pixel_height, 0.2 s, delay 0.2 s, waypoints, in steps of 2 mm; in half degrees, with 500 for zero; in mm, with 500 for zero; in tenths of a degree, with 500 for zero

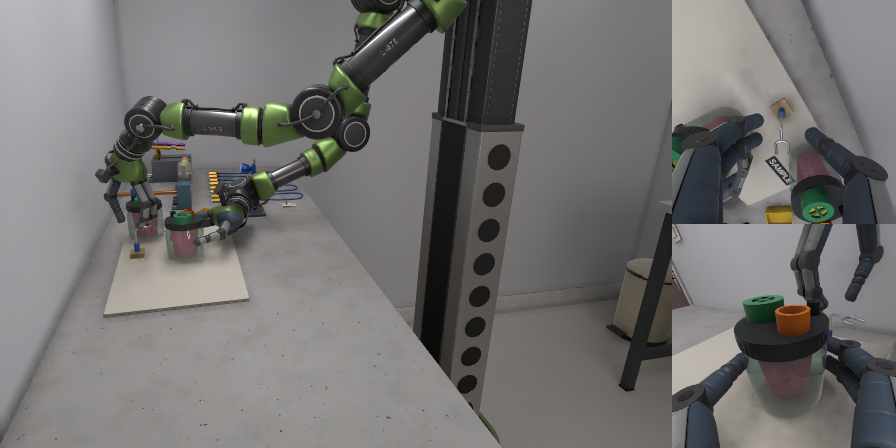R -325 407 1039, -63 17 -76, -77 0 64, 77, tips 0 -46 145, 12 48 146, -12 48 147. L -443 363 1025, 0 100 0, -94 0 35, 45, tips 0 32 146, 12 -30 147, -12 -31 146. Base. Camera 1312, 1 33 94, 100 -3 0

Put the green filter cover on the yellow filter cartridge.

R188236451500500500485t500524497i500480498m500480499 L132226463500500500480t500488500i500511500m500512500 B500500500
